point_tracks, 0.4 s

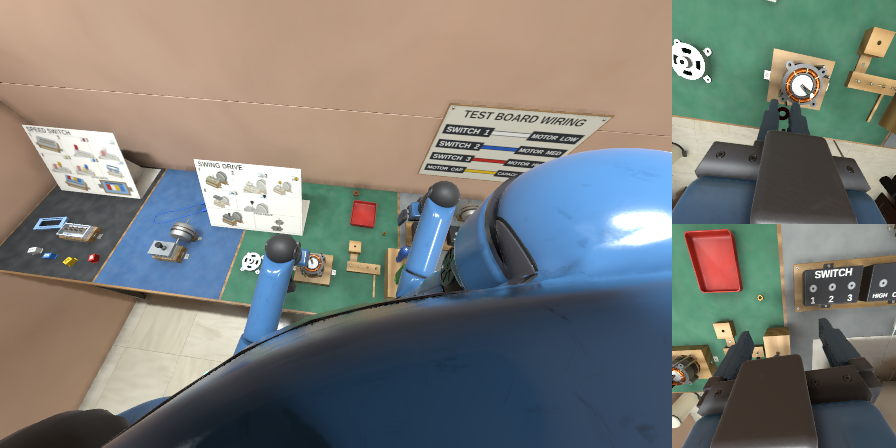R 280 -9 797, 0 29 96, 100 2 -1, 94. L -127 127 759, 2 30 95, 99 11 -6, 18. Base. Camera 1740, 0 -49 -87
0: (426.8, 208.5, 0.682)
1: (397.5, 220.2, 0.797)
2: (429.7, 220.7, 0.796)
10: (290.1, 254.6, 0.645)
11: (303.1, 261.0, 0.758)
12: (292.2, 259.7, 0.760)
base: (0.000, 0.000, 0.000)

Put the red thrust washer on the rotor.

0: (426.8, 208.4, 0.682)
1: (397.6, 220.2, 0.797)
2: (429.7, 220.7, 0.797)
10: (303.5, 244.1, 0.653)
11: (312.0, 251.6, 0.767)
12: (306.3, 251.0, 0.768)
